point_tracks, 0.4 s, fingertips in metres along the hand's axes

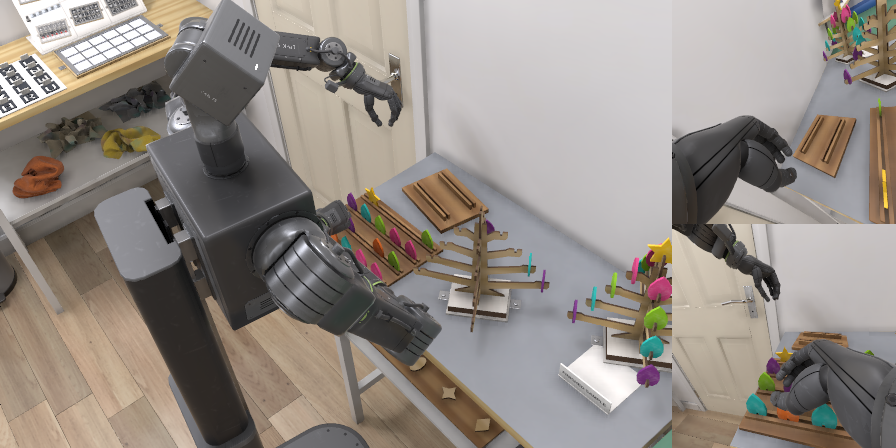R -24 -22 1546, -21 5 98, 85 -47 21, 14, tips 11 28 104, 17 55 105, 3 55 105, -10 61 102, -23 63 92. L 113 -239 1627, 21 82 53, -97 10 23, 14, tips 10 -28 104, 18 -55 105, 3 -54 105, -10 -61 102, -23 -63 92. Base. Camera 1139, -13 -72 -69
0: (335.6, 209.3, 1.429)
1: (317.4, 216.7, 1.543)
2: (330.7, 209.4, 1.550)
3 thumb: (0.011, 0.028, 0.104)
4 index: (0.017, 0.055, 0.105)
5 middle: (0.003, 0.055, 0.105)
6 ring: (-0.010, 0.061, 0.102)
7 little: (-0.023, 0.063, 0.092)
10: (374.0, 72.8, 1.563)
11: (376.1, 121.8, 1.631)
12: (390.3, 120.0, 1.623)
13 thumb: (0.010, -0.028, 0.104)
14 index: (0.018, -0.055, 0.105)
15 middle: (0.003, -0.054, 0.105)
16 ring: (-0.010, -0.061, 0.102)
17 little: (-0.023, -0.063, 0.092)
base: (0.000, 0.000, 0.000)

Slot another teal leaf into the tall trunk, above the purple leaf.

0: (331.0, 214.4, 1.483)
1: (313.5, 221.3, 1.596)
2: (326.4, 214.3, 1.603)
10: (373.7, 72.8, 1.563)
11: (375.8, 121.8, 1.630)
12: (390.1, 119.9, 1.622)
16 ring: (-0.010, -0.062, 0.102)
17 little: (-0.023, -0.064, 0.092)
